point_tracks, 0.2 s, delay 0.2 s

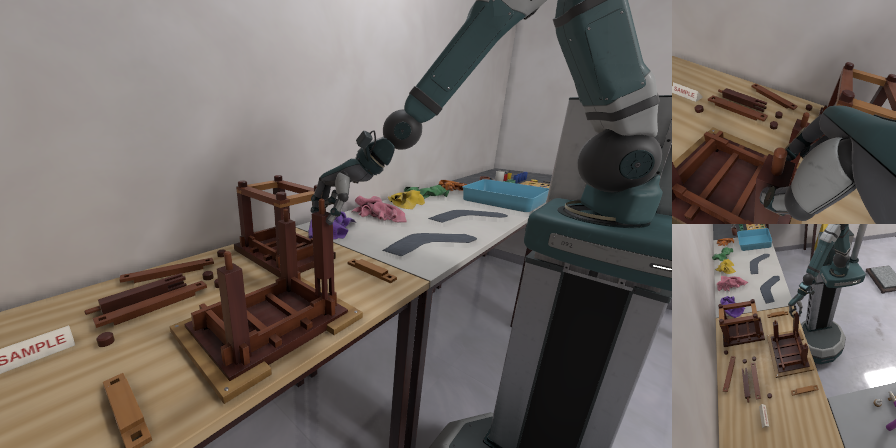R -27 -17 688, -33 94 -7, -70 -20 69, 16, tips 14 26 124, 15 68 125, 6 45 62. Base. Camera 1267, 0 -94 -33
0: (340.8, 162.7, 0.696)
1: (327.8, 216.7, 0.676)
2: (316.5, 213.7, 0.700)
3: (0.014, 0.026, 0.124)
4: (0.015, 0.068, 0.125)
5: (0.006, 0.045, 0.062)
base: (0.000, 0.000, 0.000)

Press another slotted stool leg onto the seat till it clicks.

0: (340.9, 164.9, 0.698)
1: (325.5, 218.2, 0.683)
2: (319.0, 216.4, 0.697)
3: (0.016, 0.038, 0.121)
4: (0.017, 0.056, 0.122)
5: (0.006, 0.045, 0.063)
